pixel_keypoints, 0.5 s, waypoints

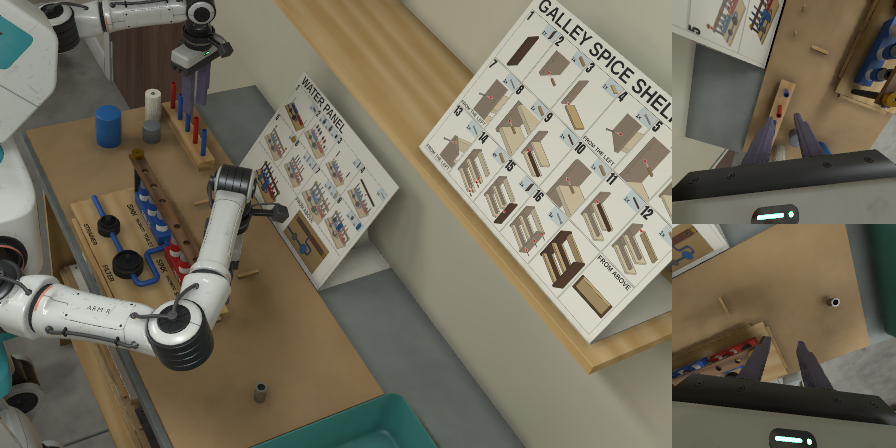R -209 116 1667, -15 71 69, -4 69 -72, 48. L -329 -279 2063, -16 71 69, -53 52 -66, 37. Base. Camera 1452, 15 -70 -69

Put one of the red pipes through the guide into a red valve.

R428629480416670479428712483 L363264510353336510369319510 B500500500
